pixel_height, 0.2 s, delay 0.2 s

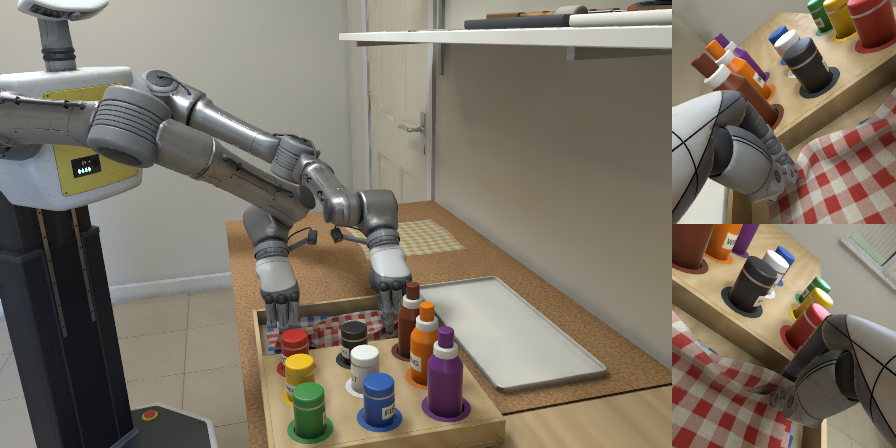R -106 526 937, 3 99 -15, 18 -15 -97, 0, tips 18 46 133, 18 61 135, 7 48 68, -11 46 61. L 76 527 971, 3 99 -15, -18 15 97, 0, tips 18 -46 133, 17 -60 136, 7 -49 68, -11 -46 62. Base. Camera 568, -1 32 95, 100 4 0

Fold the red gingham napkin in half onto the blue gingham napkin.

R289336042500500500503t498490502i499503501m499499511r500497510 L387324041500500500501t499508501i500498500m499502511r500502509 B500500500
